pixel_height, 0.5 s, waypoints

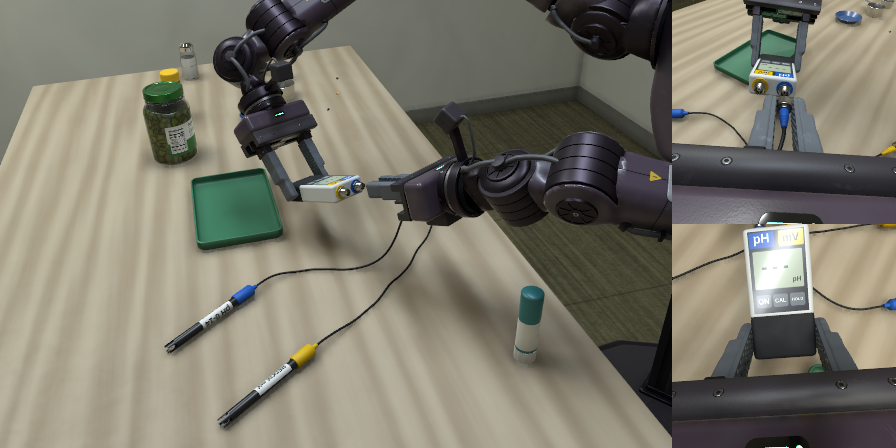R -69 482 860, 44 71 -55, -72 -8 -68, 54. L 37 441 772, -67 34 66, 71 5 70, 14. Camera 565, -3 54 84, 100 5 0

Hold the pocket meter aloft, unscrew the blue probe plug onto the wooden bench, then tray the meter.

R265176070518532504491 L385194099493494490486
